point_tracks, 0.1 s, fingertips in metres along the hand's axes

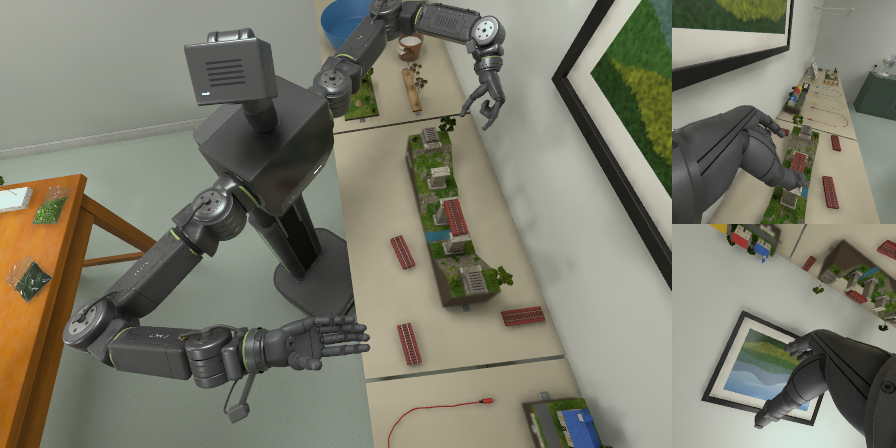R 7 179 459, 73 -19 -66, 67 0 74, 81, tips 13 -10 103, 18 89 104, 3 90 105, -11 90 102, -24 88 86. L 356 -267 848, -44 77 47, -68 -62 38, 37, tips 12 -6 105, 12 -73 106, 6 -36 62, -9 -33 55, -18 -33 50. Base. Camera 1115, -10 -43 -90
0: (285.9, 347.8, 0.538)
1: (314.2, 363.9, 0.422)
2: (362.6, 342.9, 0.496)
3 thumb: (0.013, -0.010, 0.103)
4 index: (0.018, 0.089, 0.104)
5 middle: (0.003, 0.090, 0.105)
6 ring: (-0.011, 0.090, 0.102)
7 little: (-0.024, 0.088, 0.086)
10: (505.7, 72.6, 0.792)
11: (464.6, 113.1, 0.859)
12: (483.3, 124.2, 0.838)
13 thumb: (0.012, -0.006, 0.105)
14 index: (0.012, -0.073, 0.106)
15 middle: (0.006, -0.036, 0.062)
16 ring: (-0.009, -0.033, 0.055)
17 little: (-0.018, -0.033, 0.050)
base: (0.000, 0.000, 0.000)

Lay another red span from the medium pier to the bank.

0: (346.0, 327.7, 0.599)
1: (390.5, 395.5, 0.535)
2: (419.9, 340.6, 0.568)
10: (506.0, 72.8, 0.792)
11: (464.9, 113.2, 0.859)
12: (483.7, 124.4, 0.838)
14 index: (0.012, -0.073, 0.105)
